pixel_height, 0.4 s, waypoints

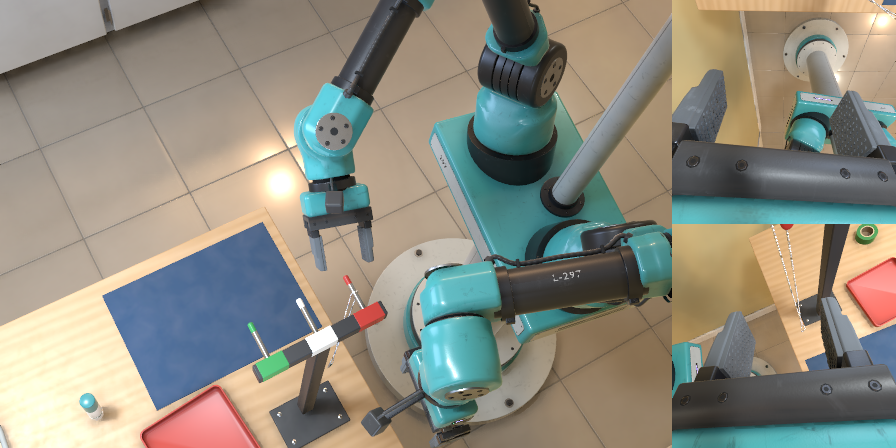R 118 1180 503, 20 52 -83, -97 0 -24, 60. L 226 1124 276, 0 100 0, -34 0 94, 94. Camera 1525, 8 90 43, 100 -9 0

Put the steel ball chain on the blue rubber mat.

R343262340500500500493 L429400401
